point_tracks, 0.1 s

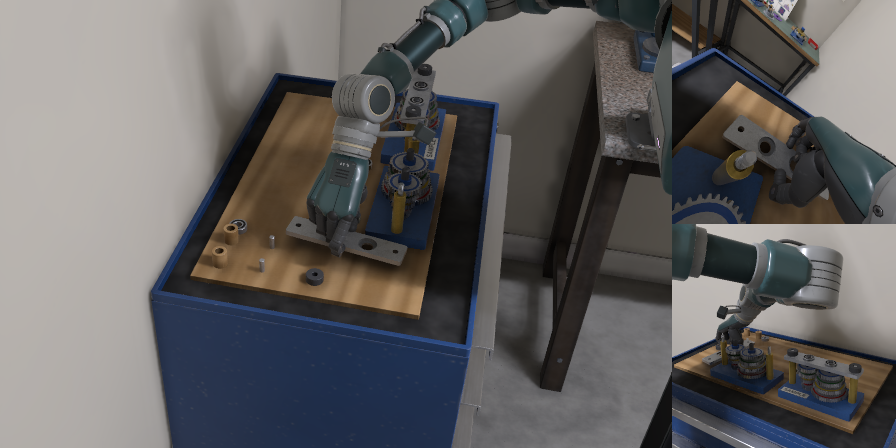R 13 30 1256, -3 78 63, -33 58 -74, 19, tips 17 23 107, 17 71 107, 6 43 68, -10 40 60, -21 39 54. Base. Camera 831, 3 -78 -62
0: (347.2, 178.9, 1.181)
1: (347.9, 235.0, 1.271)
2: (339.6, 250.5, 1.242)
3: (0.017, 0.023, 0.107)
4: (0.017, 0.071, 0.107)
5: (0.006, 0.043, 0.068)
6: (-0.010, 0.040, 0.060)
7: (-0.021, 0.039, 0.054)
base: (0.000, 0.000, 0.000)

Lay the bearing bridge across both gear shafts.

0: (352.3, 149.9, 1.158)
1: (352.0, 212.2, 1.242)
2: (345.3, 221.2, 1.225)
3: (0.018, 0.037, 0.102)
4: (0.019, 0.057, 0.102)
5: (0.006, 0.043, 0.065)
6: (-0.010, 0.041, 0.057)
7: (-0.021, 0.040, 0.052)
